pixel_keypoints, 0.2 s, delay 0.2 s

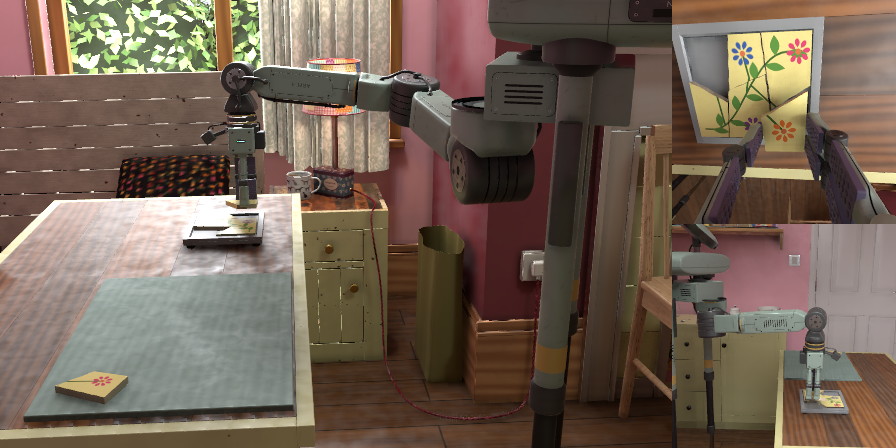R -193 -61 1684, 2 97 23, -3 -23 97, 46. Base. Camera 1279, -1 -95 -30

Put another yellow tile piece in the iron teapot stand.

R407380507410467509411458505
